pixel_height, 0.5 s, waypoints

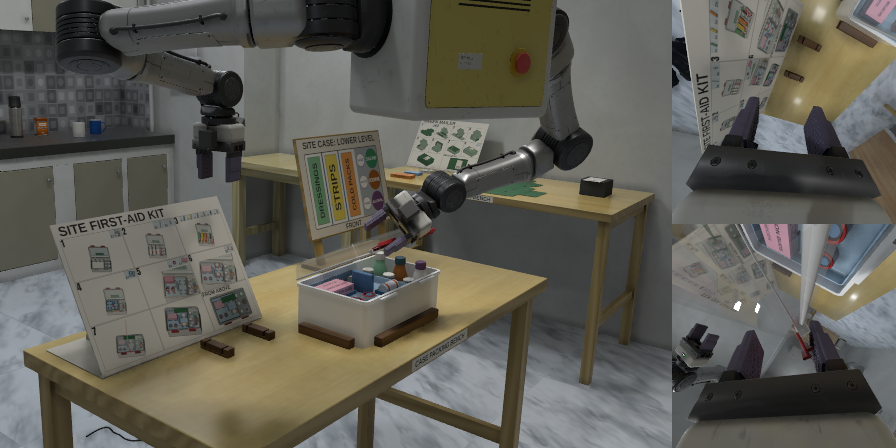R 104 365 1434, -79 54 -29, 60 65 -46, 58. L -233 240 1424, 0 100 0, 90 0 -45, 57. Base. Camera 588, 1 23 97, 100 -3 0

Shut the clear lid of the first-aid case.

R390267161511501514503 L218173348 B500500500
